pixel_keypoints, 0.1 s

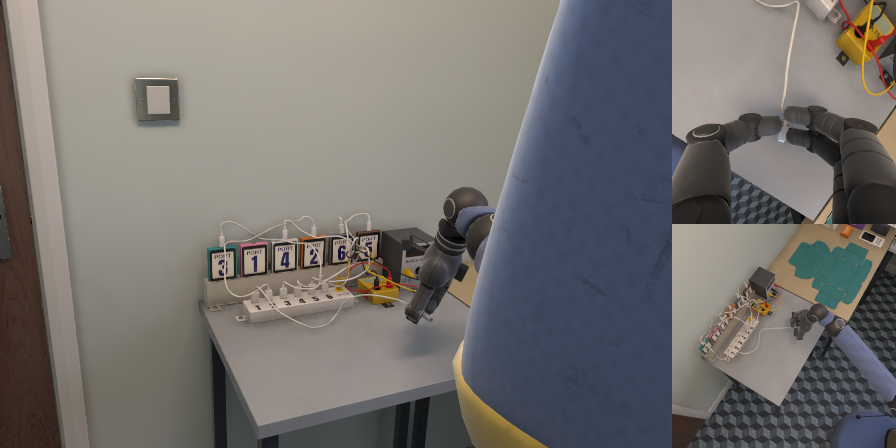R 168 178 1159, -23 78 58, 50 -42 76, 2, tips 0 -14 158, 15 9 159, -15 14 160. Base. Camera 602, 4 -95 -31

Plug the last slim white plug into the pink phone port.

R586560486561620498565613493t500509495i500496497m500492495
